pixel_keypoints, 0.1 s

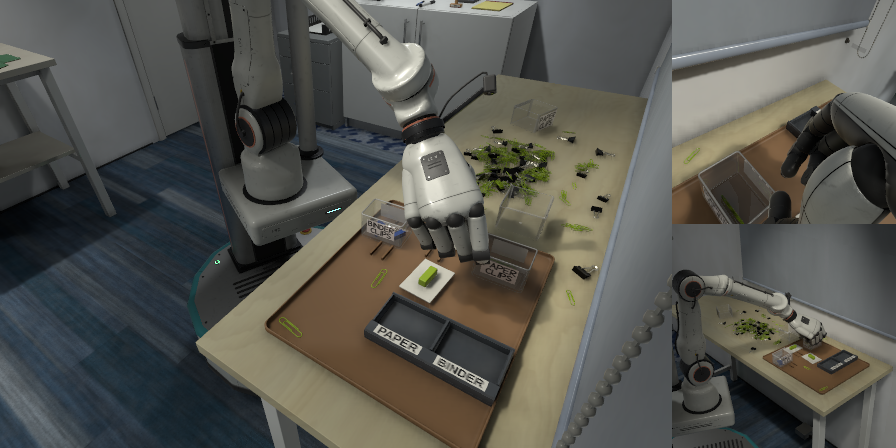R 228 40 646, 44 73 53, -8 61 -78, 7, tips 25 45 155, 25 86 157, 9 62 105, -14 57 93, -30 55 85. Camera 507, -3 -78 -62

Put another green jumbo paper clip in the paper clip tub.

R612451488627530497630544502t500503500i500499500m500501501r500500500l501500499
